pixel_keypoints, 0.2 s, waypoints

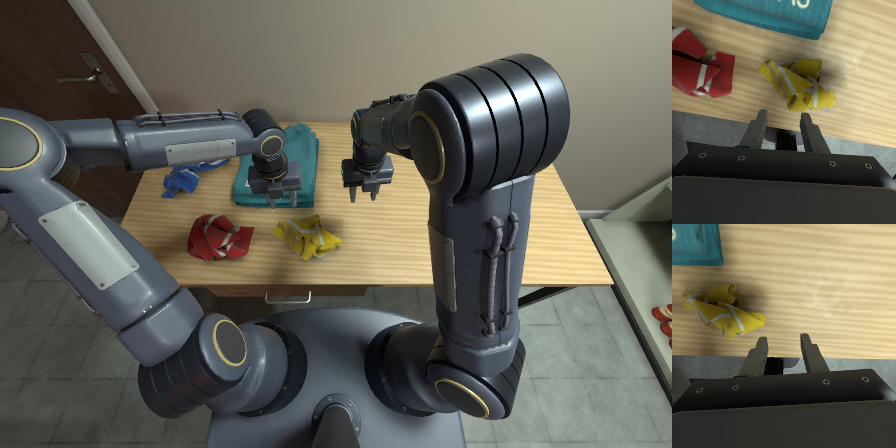R 70 -72 707, 0 49 87, 99 -10 6, 42. L -135 -55 698, 0 49 87, 99 -10 6, 42. Base. Head 0 60. Camera 1592, 0 -49 -87

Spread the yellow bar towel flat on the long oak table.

R529413496513461498537459495 L436424495459469494434470498 B500500500 E500500
